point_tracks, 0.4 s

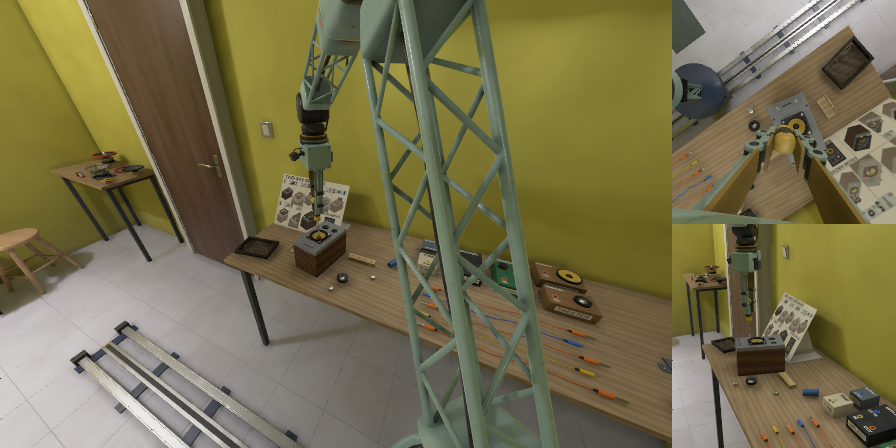R -72 -69 865, 0 84 54, -36 -50 78, 31. Base. Head -24 32. Camera 722, 0 -84 -54
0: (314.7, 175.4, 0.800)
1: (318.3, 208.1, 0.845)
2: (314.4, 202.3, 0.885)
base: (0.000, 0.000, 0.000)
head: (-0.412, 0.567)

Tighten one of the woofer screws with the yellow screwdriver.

0: (314.7, 176.1, 0.801)
1: (319.4, 207.8, 0.852)
2: (313.3, 203.7, 0.880)
